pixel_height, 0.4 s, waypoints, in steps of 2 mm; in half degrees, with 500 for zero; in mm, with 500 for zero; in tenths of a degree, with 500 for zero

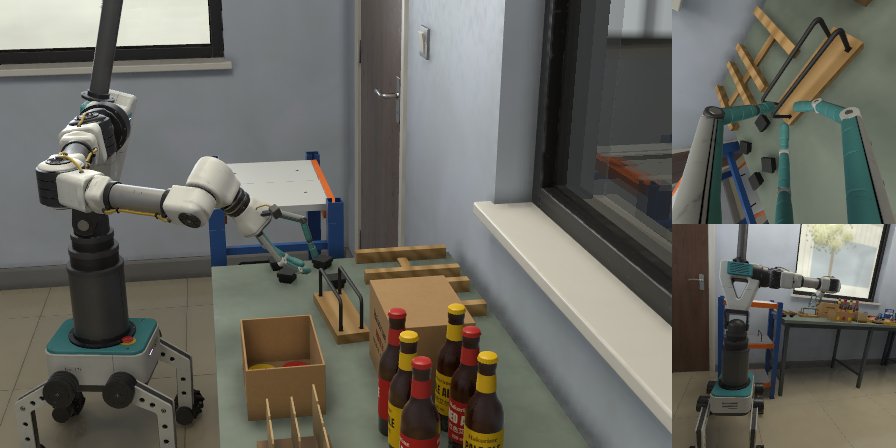R -69 733 1797, 64 72 27, -67 70 -27, 30, tips 0 -21 199, 19 11 199, -18 11 200. Base. Camera 1620, 0 34 94, 100 1 0

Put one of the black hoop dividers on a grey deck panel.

R314271439499515502501t500500500i500500500m500500500 B500500500
